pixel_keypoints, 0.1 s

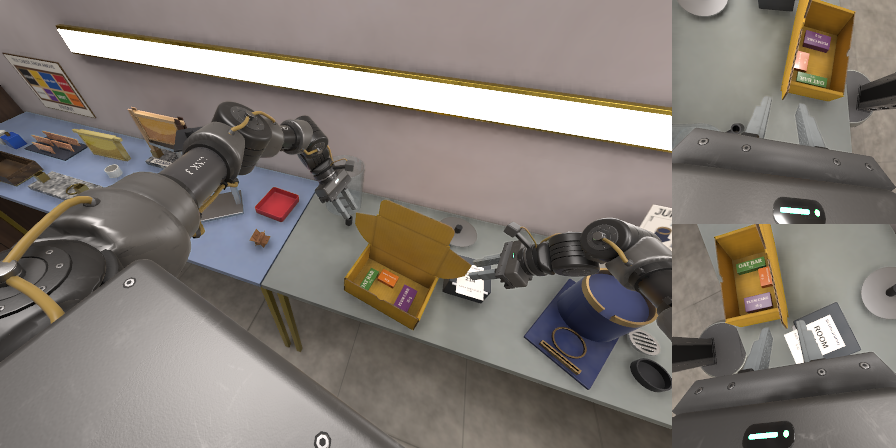R 368 118 727, -50 27 82, 54 -64 55, 35. L 42 -42 864, 52 76 40, -54 65 -54, 35. Base. Camera 822, 0 -65 -76

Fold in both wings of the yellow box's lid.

R688556499637579499643556499 L492431499508487499517470499 B500500500
